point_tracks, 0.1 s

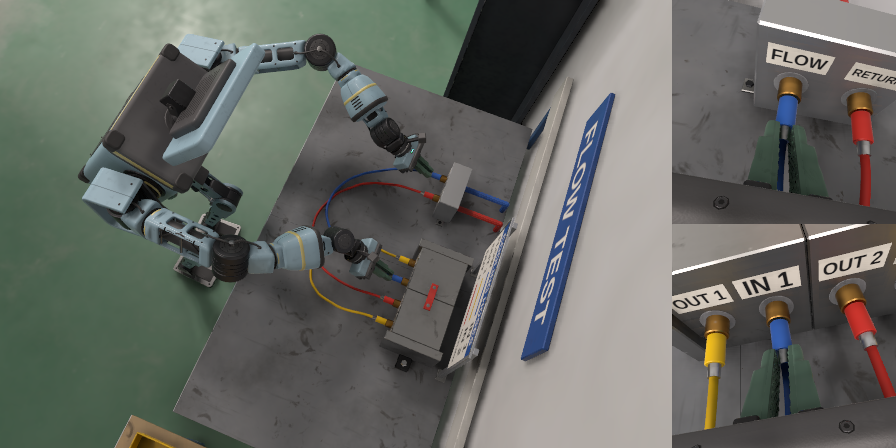R 154 150 1752, 71 51 49, -37 86 -37, 10. L 295 -167 1888, 70 53 48, -39 85 -36, 10. Base. Camera 1737, 5 -38 -93
0: (359.2, 253.9, 1.694)
1: (388.7, 269.1, 1.758)
2: (385.4, 278.0, 1.747)
10: (402.9, 148.7, 1.831)
11: (425.5, 174.6, 1.883)
12: (428.7, 167.0, 1.894)
base: (0.000, 0.000, 0.000)

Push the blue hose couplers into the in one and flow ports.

0: (358.4, 253.4, 1.693)
1: (387.7, 269.7, 1.755)
2: (385.4, 275.8, 1.747)
10: (402.2, 148.4, 1.829)
11: (425.4, 173.1, 1.883)
12: (427.6, 167.9, 1.890)
